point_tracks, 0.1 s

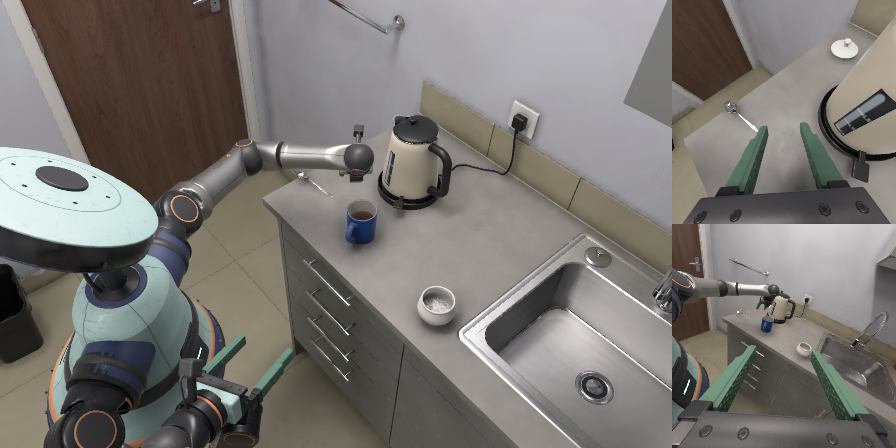R -118 203 933, 44 -42 79, 90 16 -42, 80. L 45 -139 1564, -4 6 100, 100 -4 4, 46. Camera 1167, -1 -68 -74
0: (216.4, 398.1, 0.838)
1: (236.0, 341.4, 0.954)
2: (288.4, 356.9, 0.912)
10: (355.0, 164.3, 1.444)
11: (363.9, 171.0, 1.565)
12: (339.4, 171.8, 1.562)

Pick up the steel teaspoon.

0: (216.4, 398.0, 0.838)
1: (235.9, 341.3, 0.954)
2: (288.3, 356.9, 0.912)
10: (355.4, 163.3, 1.470)
11: (357.4, 168.5, 1.594)
12: (334.2, 173.0, 1.582)
